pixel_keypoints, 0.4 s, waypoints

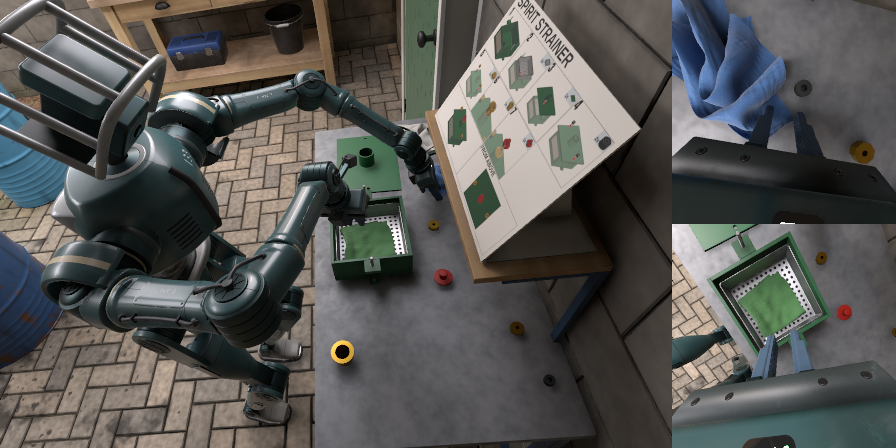R 44 -9 931, 36 36 86, 92 3 -39, 20. L 307 -96 1209, 54 55 63, -4 77 -64, 30. Base. Camera 928, -13 -62 -77

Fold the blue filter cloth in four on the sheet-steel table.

R500461500 L584415501601460504599445499
